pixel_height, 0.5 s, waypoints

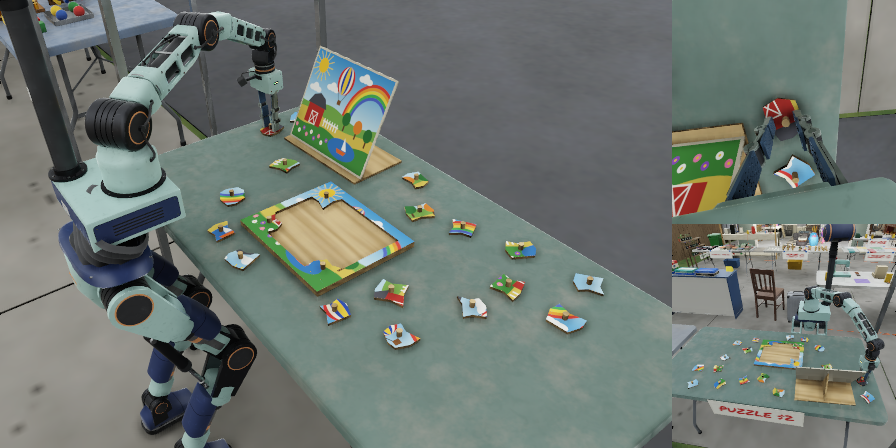R -248 986 1903, 0 100 0, -72 0 70, 34. Base. Camera 1019, -2 59 80, 100 3 0

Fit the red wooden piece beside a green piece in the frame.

R270121033500500500466 B500500500
